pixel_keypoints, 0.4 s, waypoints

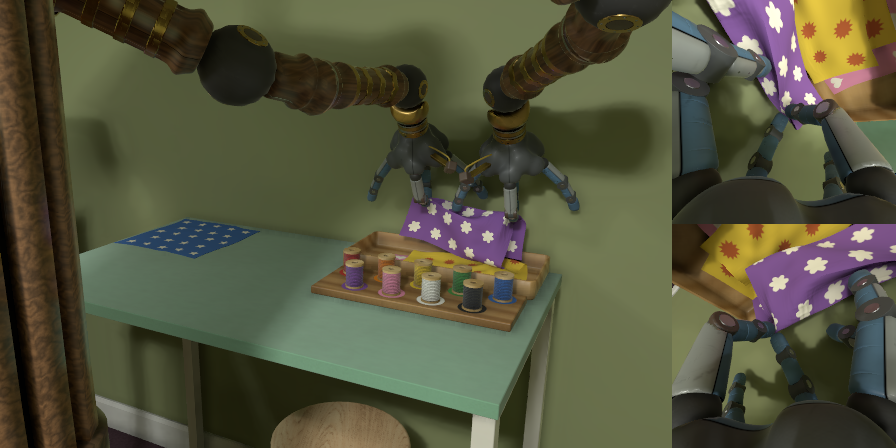R 366 -40 1297, 23 70 67, 23 -71 66, 0, tips 0 -31 175, 116 0 177, 0 -13 172, -115 0 177. L 197 -63 1379, 23 70 68, -22 72 -66, 0, tips 0 16 178, 121 0 174, 1 -4 180, -122 0 175. Base. Camera 1232, 0 -96 -27

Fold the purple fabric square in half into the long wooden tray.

R671412504673484503674474503t500504498i500500499m501494495r500500500 L578402504586467504586462501t500496498i500500500m500507496r500500500 B500500500
